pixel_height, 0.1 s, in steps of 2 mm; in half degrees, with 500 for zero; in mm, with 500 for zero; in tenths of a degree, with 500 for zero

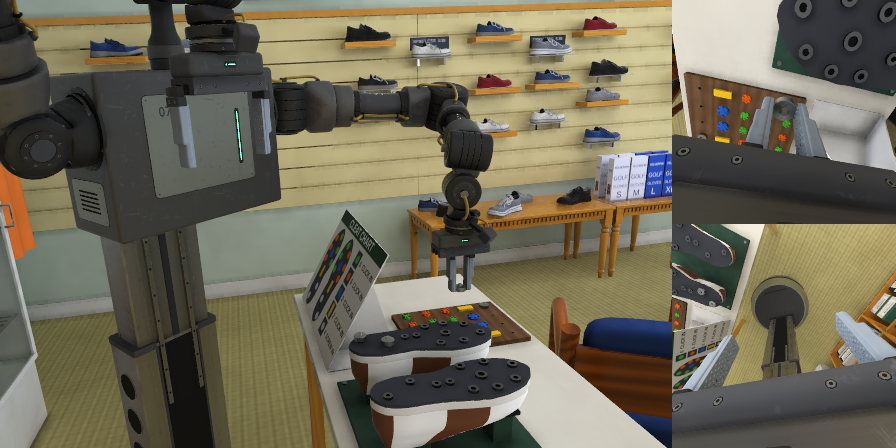R -146 86 661, 0 100 0, -65 0 -76, 110. L 242 440 1007, 0 100 0, -98 0 -20, 23. Base. Camera 1442, -1 28 96, 100 5 0

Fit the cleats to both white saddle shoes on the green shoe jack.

R227150678500500500500 L447294502500500501477 B500500500
